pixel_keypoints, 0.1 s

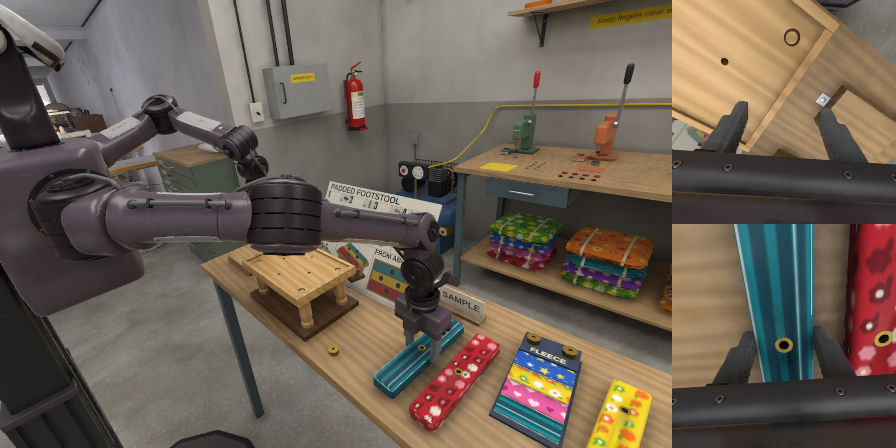R 189 273 720, 10 91 41, 64 25 -73, 55. L -208 33 988, 10 91 41, -94 -6 35, 69. Base. Camera 589, -10 -91 -41

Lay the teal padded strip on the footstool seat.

R585616498573671492596694505 L422460500 B500500500
